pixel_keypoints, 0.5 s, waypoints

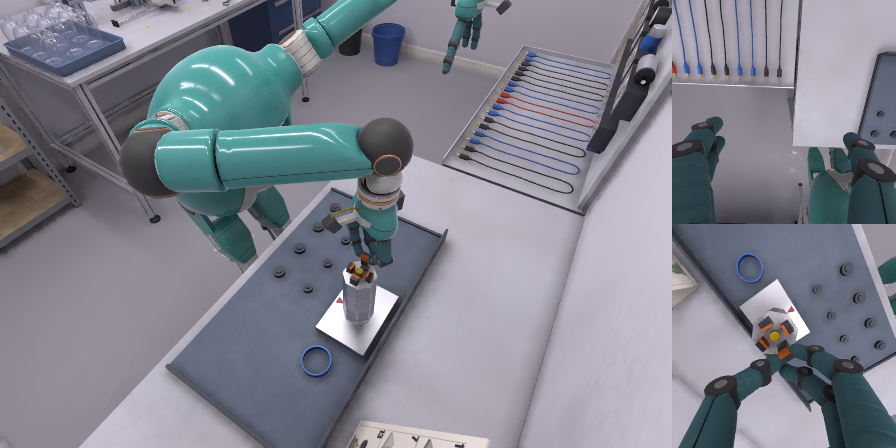R 57 51 654, -1 62 78, -44 -70 56, 1, tips 0 -10 145, 12 14 147, -12 2 144. L 296 -409 910, 2 65 76, -55 64 -54, 126, tips 0 75 145, 12 -74 147, -12 -74 147. Base. Camera 728, -2 -65 -76

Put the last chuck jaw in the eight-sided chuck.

R537475505534548505530538501t500506498i500491497m500500500 L633164500 B500500500
